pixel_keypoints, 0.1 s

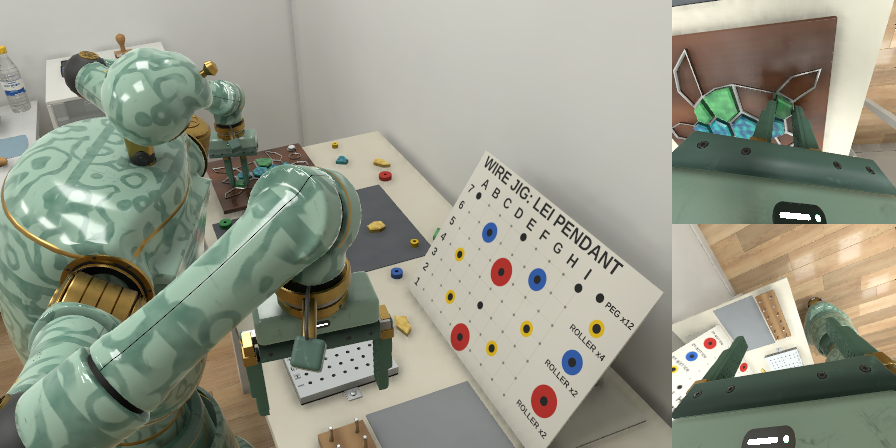R -13 163 649, 6 82 57, -97 18 -15, 110. L -234 -108 1573, 7 82 56, -100 7 2, 24. Base. Camera 812, -5 -83 -56

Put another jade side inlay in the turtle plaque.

L395365501391434500415431500 B500500500
